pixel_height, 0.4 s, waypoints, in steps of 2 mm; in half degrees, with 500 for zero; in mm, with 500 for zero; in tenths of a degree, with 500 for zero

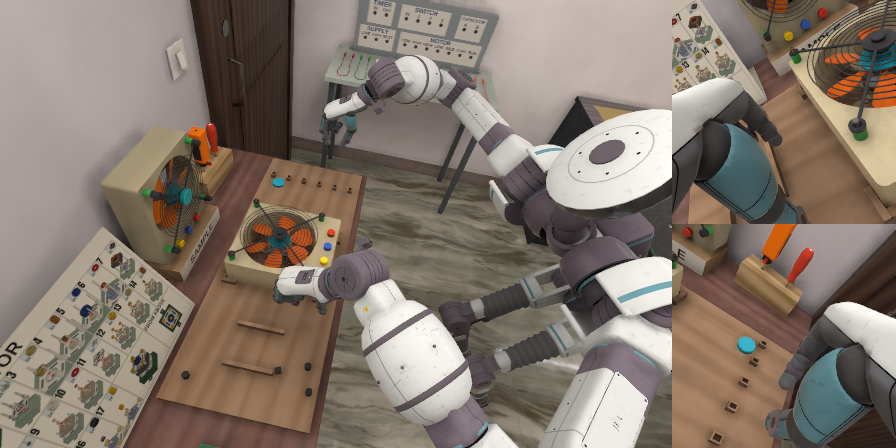R 75 680 960, 0 100 1, -98 0 18, 13, tips 22 34 153, 23 82 154, 9 54 93. L -3 759 423, 1 100 5, 97 1 -23, 62, tips 22 -1 156, 22 -113 157, 9 -54 93. Base. Camera 1697, 8 74 66, 99 -11 0

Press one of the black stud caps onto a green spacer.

R335140508500500500501t500500500i500500500m500500501 L295310465489466501489t499492498i500510496m500500500 B500500500
